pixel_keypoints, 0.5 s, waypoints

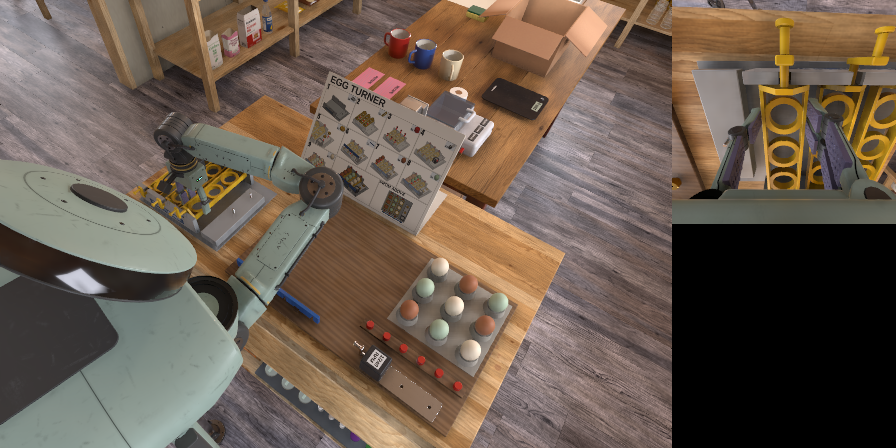R -374 -58 1184, -5 60 80, -82 -48 31, 53. Base. Camera 985, 4 -60 -80

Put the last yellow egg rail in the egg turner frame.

R352426510371480511354463508 B500500500
